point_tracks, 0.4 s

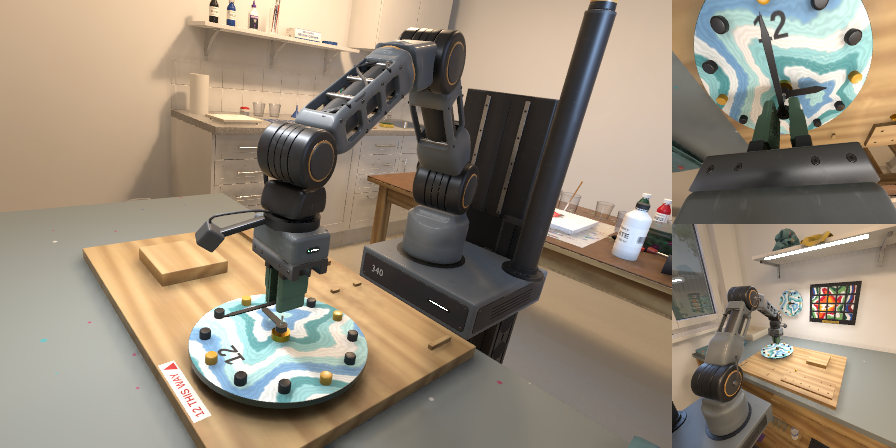R -67 95 558, -12 93 35, -62 -34 70, 15. Base. Camera 393, 12 -93 -33
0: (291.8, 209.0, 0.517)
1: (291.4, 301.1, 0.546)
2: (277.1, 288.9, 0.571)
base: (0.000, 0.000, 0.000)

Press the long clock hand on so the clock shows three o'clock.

0: (290.5, 215.1, 0.520)
1: (287.1, 303.6, 0.555)
2: (278.8, 296.6, 0.568)
